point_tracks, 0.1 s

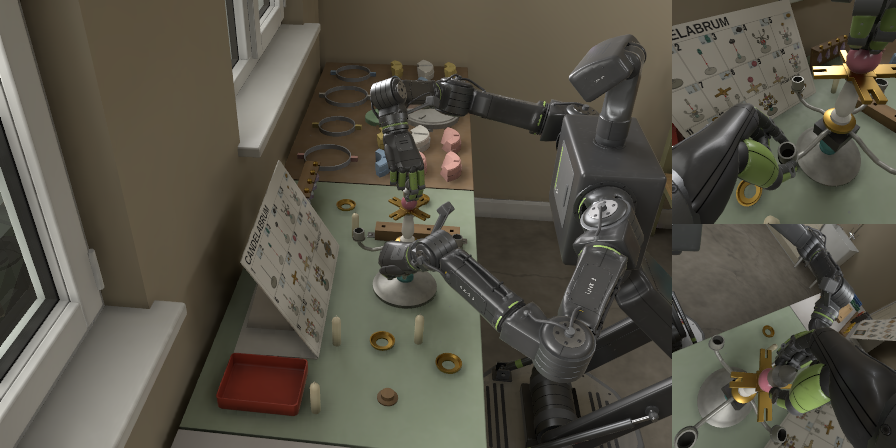R 165 -75 1542, 1 81 58, 31 55 -78, 26, tips 14 26 124, 24 68 125, 6 65 126, -10 40 66, -21 39 59. L 154 96 1517, 24 43 87, 89 25 -37, 11, tips 15 -29 124, 15 -66 125, 7 -45 63, -10 -43 56, -22 -42 51. Base. Camera 1106, -2 -82 -57
0: (410.5, 143.5, 1.473)
1: (403.9, 184.9, 1.560)
2: (411.8, 195.3, 1.525)
3: (0.014, 0.026, 0.124)
4: (0.024, 0.068, 0.125)
5: (0.006, 0.065, 0.126)
6: (-0.010, 0.040, 0.066)
7: (-0.021, 0.039, 0.059)
10: (394.8, 244.3, 1.413)
11: (410.3, 267.8, 1.511)
12: (397.2, 264.0, 1.523)
13: (0.015, -0.029, 0.124)
14: (0.015, -0.066, 0.125)
15: (0.007, -0.045, 0.063)
16: (-0.010, -0.043, 0.056)
17: (-0.022, -0.042, 0.051)
base: (0.000, 0.000, 0.000)

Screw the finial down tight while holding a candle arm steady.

0: (411.0, 143.3, 1.473)
1: (408.7, 186.6, 1.554)
2: (407.8, 193.2, 1.531)
3: (0.016, 0.040, 0.121)
4: (0.023, 0.061, 0.124)
5: (0.006, 0.059, 0.123)
6: (-0.010, 0.040, 0.063)
7: (-0.021, 0.039, 0.056)
10: (394.9, 244.0, 1.413)
11: (408.1, 266.8, 1.513)
12: (399.7, 264.4, 1.521)
13: (0.015, -0.040, 0.121)
14: (0.017, -0.055, 0.122)
16: (-0.011, -0.044, 0.055)
